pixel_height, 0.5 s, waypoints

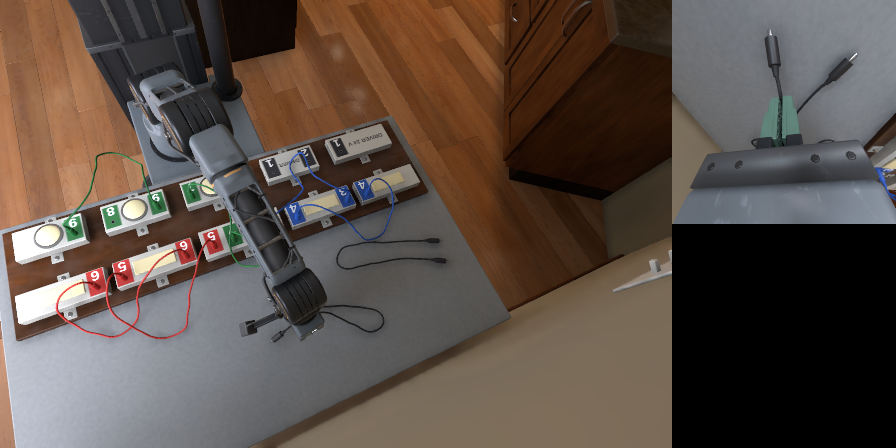R 15 820 146, 3 100 -3, -54 4 84, 3. Base. Camera 867, 10 91 41, 99 -11 0

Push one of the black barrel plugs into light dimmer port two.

R293327006503460503497 B500500500
